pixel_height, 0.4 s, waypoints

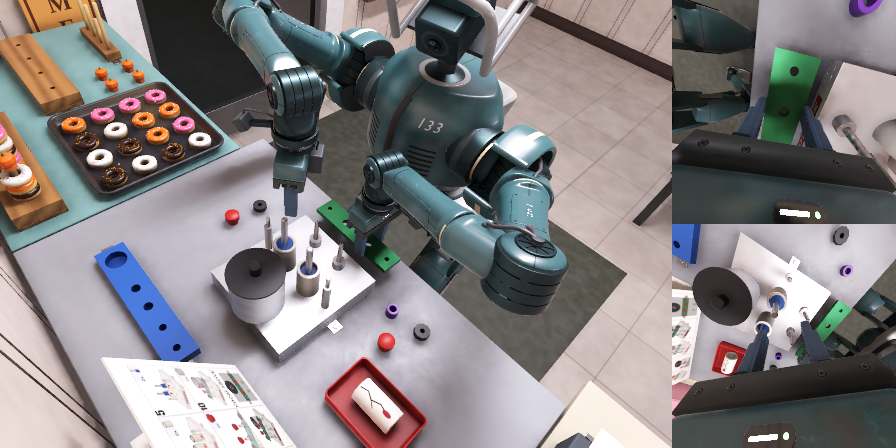R -27 550 516, 0 100 0, 10 0 99, 46. L 131 720 560, 1 100 -1, -75 0 -67, 48. Base. Camera 771, 6 76 64, 100 -8 0

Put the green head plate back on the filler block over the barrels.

R277182192501465500500 L368234083500500500490 B500500500
